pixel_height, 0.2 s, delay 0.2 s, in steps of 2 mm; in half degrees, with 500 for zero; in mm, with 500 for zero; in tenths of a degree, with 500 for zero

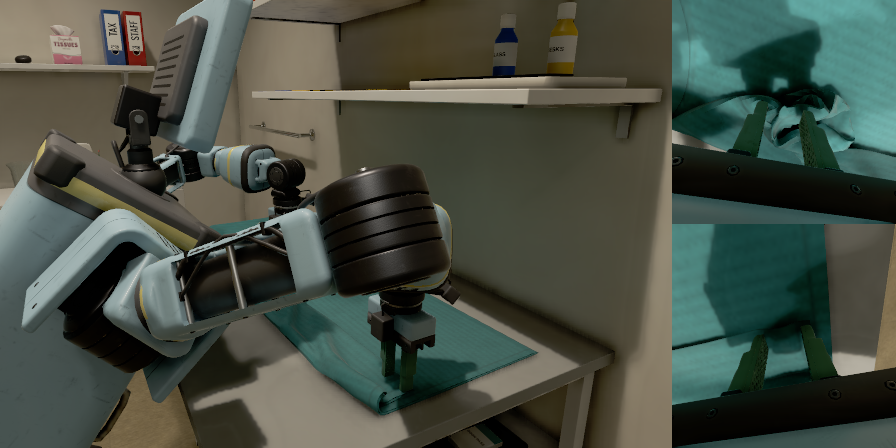R 96 435 654, -2 100 0, 51 1 -86, 36. L -116 393 1092, 1 100 0, 61 0 -79, 35. Base. Camera 1236, 0 27 96, 100 0 0

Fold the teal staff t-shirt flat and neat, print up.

R396378397501500499500 L289266409500514500500
